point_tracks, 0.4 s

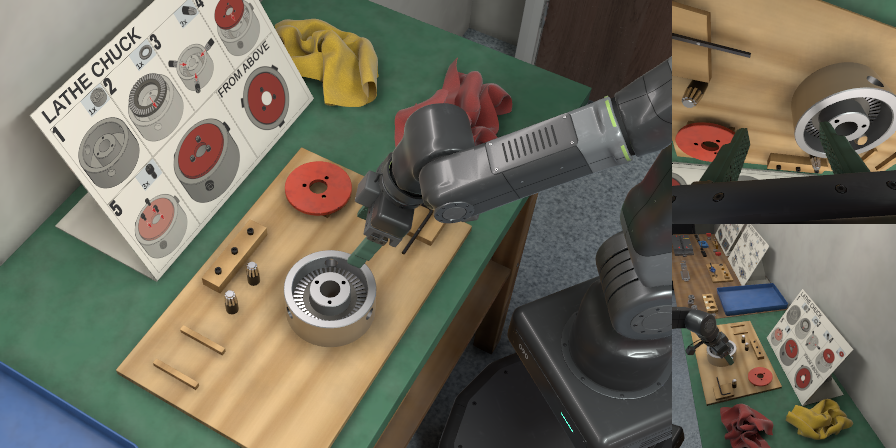R 36 16 1306, -39 50 77, -18 78 -60, 70. Camera 1147, -1 -60 -80
0: (400.4, 187.7, 1.213)
1: (366.8, 208.9, 1.332)
2: (356.1, 260.9, 1.279)

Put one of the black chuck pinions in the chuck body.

0: (433.4, 149.7, 1.254)
1: (403.7, 178.6, 1.369)
2: (390.0, 206.0, 1.339)
